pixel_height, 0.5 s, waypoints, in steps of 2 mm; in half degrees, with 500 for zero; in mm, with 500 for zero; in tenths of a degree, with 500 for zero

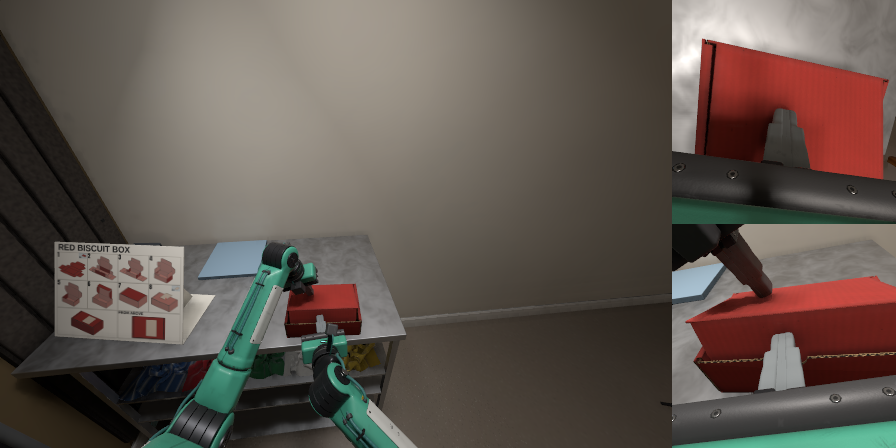R -46 587 414, -17 26 95, 98 0 18, 0. L -85 569 508, 28 92 27, 95 -30 4, 0. Base. Camera 1540, 0 52 85, 100 0 0

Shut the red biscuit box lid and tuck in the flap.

R319334479500500500500 L309293481499500500500
